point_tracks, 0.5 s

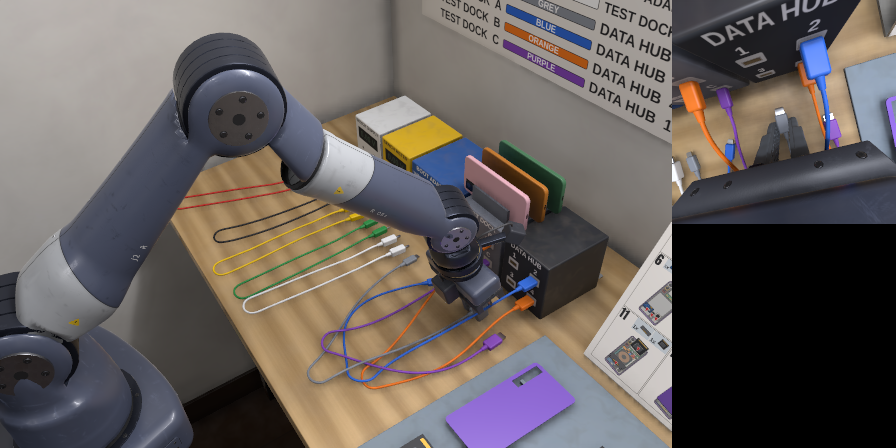R 214 128 973, 33 60 72, 51 54 -68, 16. Camera 771, -9 -75 -66
0: (459.4, 262.8, 0.886)
1: (466.6, 299.1, 0.986)
2: (481.9, 313.7, 0.961)

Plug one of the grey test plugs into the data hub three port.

0: (473.3, 244.2, 0.879)
1: (482.9, 285.5, 0.973)
2: (491.6, 293.4, 0.959)
